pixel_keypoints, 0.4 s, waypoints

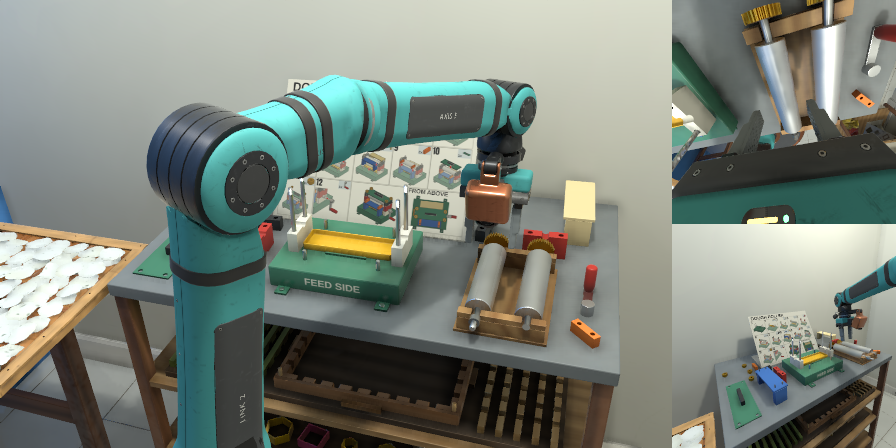R 264 23 1169, -1 93 36, 94 13 -32, 61. Base. Camera 737, -5 -86 -50

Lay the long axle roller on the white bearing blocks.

R655480523625571521672582522 B500500500
